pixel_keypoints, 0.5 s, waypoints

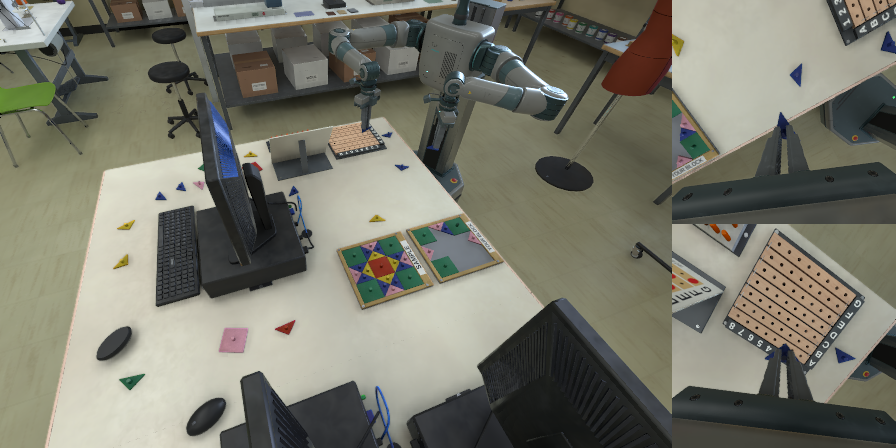R 142 -480 1502, 0 65 76, 71 -53 46, 11. L 430 -343 1320, -1 65 76, 3 -76 65, 10. Base. Camera 959, 0 -65 -76

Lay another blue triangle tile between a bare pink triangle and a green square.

R530317500527353502529351497 L606342500598379497599382503 B549654470
